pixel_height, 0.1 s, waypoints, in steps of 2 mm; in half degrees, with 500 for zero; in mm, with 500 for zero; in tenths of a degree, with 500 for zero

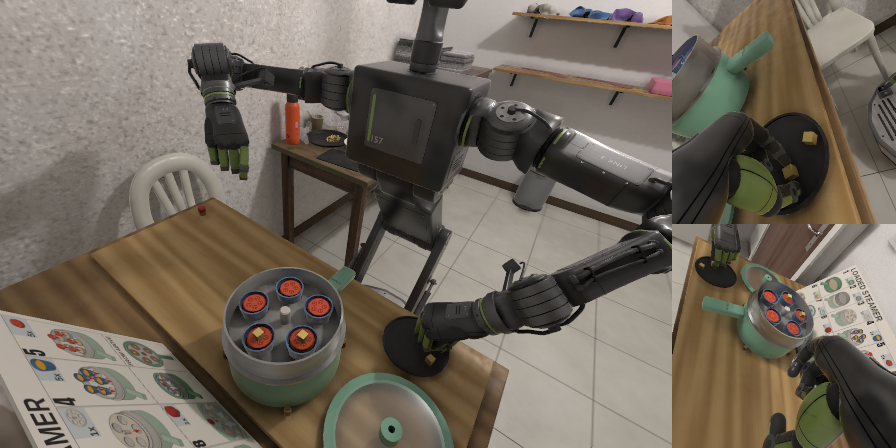R -178 311 582, 0 100 0, 40 0 -92, 27, tips 16 18 107, 16 76 108, 6 43 74, -10 40 66, -21 39 59. L 231 527 347, 0 100 -1, 93 0 -37, 9, tips 15 -30 125, 15 -64 125, 6 -44 74, -10 -40 66, -21 -39 59. Base. Camera 1378, 5 59 81, 100 -8 0

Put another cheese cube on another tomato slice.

R239174533500500500501t501500500i500500499m500500498r500500499l499500499 L431341426500500500491t500492500i500507500r500500500l500500500 B500500500
